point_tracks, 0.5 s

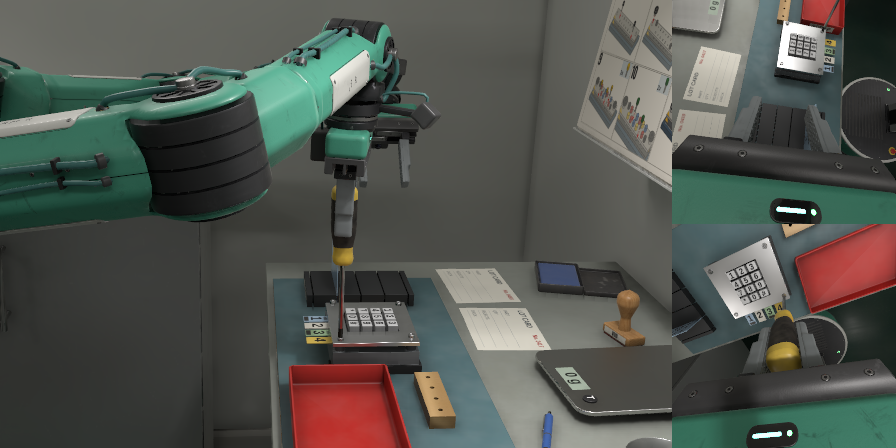R 11 -3 1129, -5 95 31, -10 30 -95, 29. L 73 -70 1389, 4 90 -44, -100 0 -8, 52. Base. Camera 559, 3 -95 -31
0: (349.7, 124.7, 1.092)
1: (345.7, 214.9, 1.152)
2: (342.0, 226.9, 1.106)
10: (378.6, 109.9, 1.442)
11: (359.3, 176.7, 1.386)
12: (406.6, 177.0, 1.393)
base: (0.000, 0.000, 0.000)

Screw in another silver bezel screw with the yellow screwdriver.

0: (349.9, 119.3, 1.090)
1: (344.4, 211.0, 1.146)
2: (343.5, 220.6, 1.108)
10: (378.7, 110.0, 1.442)
11: (359.4, 176.8, 1.386)
12: (406.7, 177.1, 1.392)
